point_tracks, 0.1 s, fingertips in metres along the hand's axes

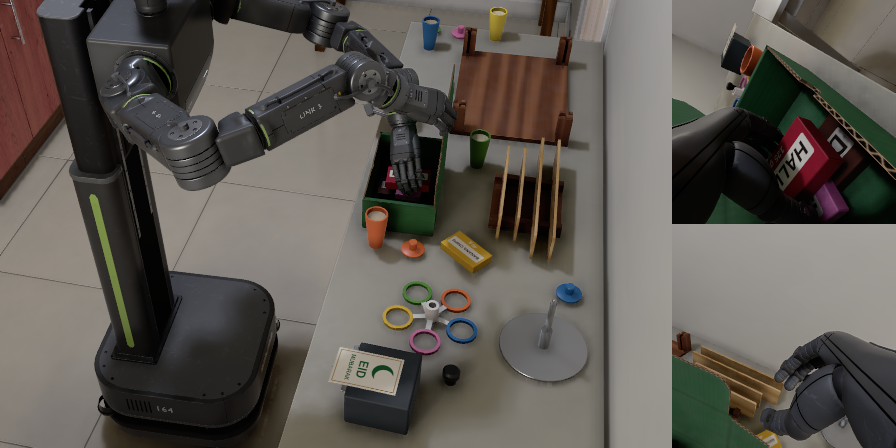R 171 -191 1556, 21 34 92, 97 2 -23, 28, tips 13 19 104, 18 60 105, 4 60 105, -10 60 102, -23 62 91. L 155 -100 1881, 30 73 61, 19 -67 72, 64, tips 13 -1 105, 17 -78 105, 4 -77 105, -10 -77 102, -23 -79 90. Base. Camera 1257, 0 -73 -68
0: (422.4, 83.9, 1.446)
1: (417.3, 116.6, 1.561)
2: (444.0, 116.5, 1.550)
3 thumb: (0.013, 0.019, 0.104)
4 index: (0.018, 0.060, 0.105)
5 middle: (0.004, 0.060, 0.105)
6 ring: (-0.010, 0.060, 0.102)
7 little: (-0.023, 0.062, 0.091)
10: (392.1, 132.7, 1.808)
11: (409.1, 164.8, 1.912)
12: (404.2, 189.5, 1.851)
13 thumb: (0.013, -0.001, 0.105)
14 index: (0.017, -0.078, 0.105)
15 middle: (0.004, -0.077, 0.105)
16 ring: (-0.010, -0.077, 0.102)
17 little: (-0.023, -0.079, 0.090)
base: (0.000, 0.000, 0.000)

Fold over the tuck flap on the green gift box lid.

0: (423.6, 82.3, 1.451)
1: (418.2, 115.1, 1.566)
2: (444.9, 115.0, 1.555)
7 little: (-0.023, 0.061, 0.091)
10: (392.1, 131.5, 1.806)
11: (409.2, 163.6, 1.909)
12: (404.3, 188.2, 1.849)
14 index: (0.017, -0.077, 0.105)
15 middle: (0.004, -0.078, 0.105)
16 ring: (-0.010, -0.078, 0.102)
17 little: (-0.023, -0.078, 0.090)
